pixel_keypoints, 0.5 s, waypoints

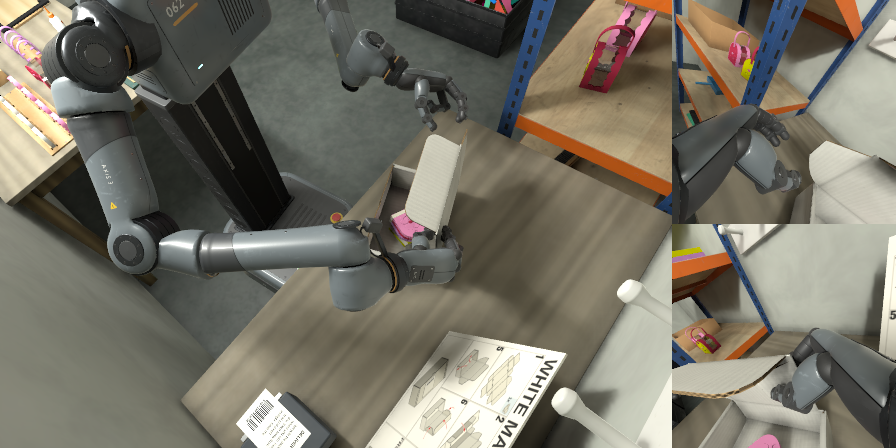R 199 19 773, 39 -46 80, 92 27 -29, 3, tips 16 26 123, 23 44 123, 6 45 124, -14 43 56. L 234 -222 903, 34 94 -2, -93 34 -15, 50, tips 17 -14 123, 27 -80 125, 6 -80 124, -13 -40 66. Base. Camera 869, -15 -47 -87

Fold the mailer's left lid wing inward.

R594571513603515511612518513t503531489i499488494m500486490r500500500 L620267499632346475660330490t500501500i500499500m500500500r500500499 B500500499
